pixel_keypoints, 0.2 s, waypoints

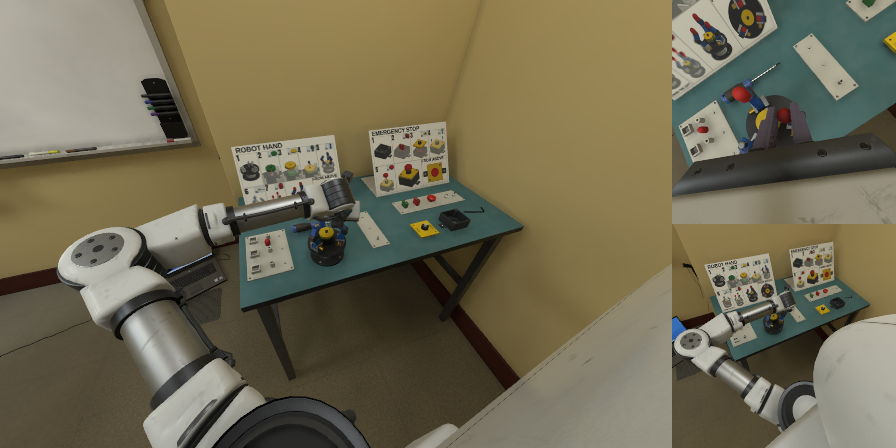R 10 -19 687, 4 17 99, 100 5 -5, 19. Base. Head -26 41. Camera 1455, 0 -76 -65

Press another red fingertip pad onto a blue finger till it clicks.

R501477502494489502510491501 E501500
